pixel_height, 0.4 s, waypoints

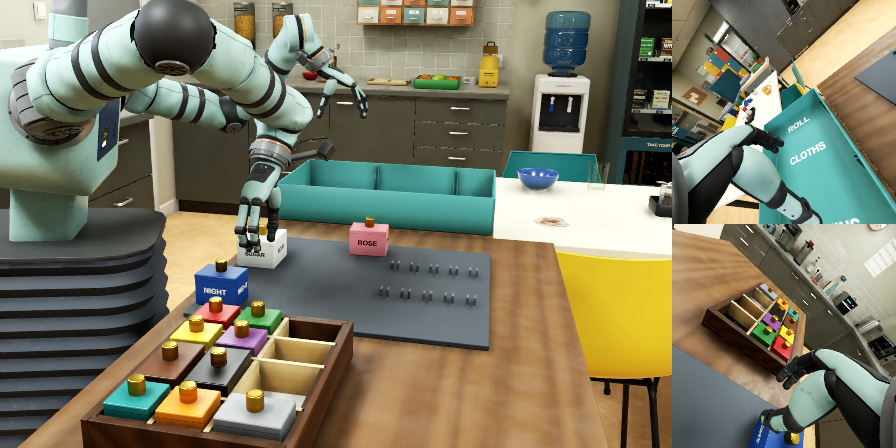R -107 315 973, 2 100 1, -44 2 -90, 37, tips 13 14 105, 20 64 105, 5 64 105. L 15 197 1543, 0 100 0, -99 0 -12, 81, tips 13 10 103, 18 -89 104, 3 -90 105. Base. Camera 438, 0 28 96, 100 -1 0

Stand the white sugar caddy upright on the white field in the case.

R262214118501502502501t499500500i500500500m500500500 L341113240 B500500500
